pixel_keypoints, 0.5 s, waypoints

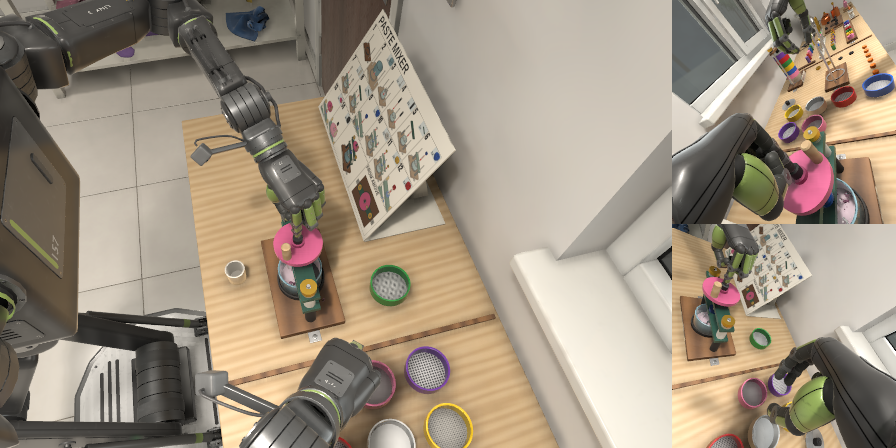R -5 210 638, 1 48 88, 50 -76 41, 29, tips 15 24 124, 24 68 125, 6 69 125, -10 40 66, -22 39 59. L -67 12 834, 12 72 68, -64 -47 61, 0, tips 21 -44 80, 17 -47 124, 7 -43 74, -10 -40 66, -22 -38 60. Base. Camera 916, 2 -53 -85

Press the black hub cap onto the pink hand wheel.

R492704499484761498505707501t500500500i500500500m500501500r500500500l500500500 L448445532457517531463525532t500500500i499499500m500500500r500500500l500500500 B500500500
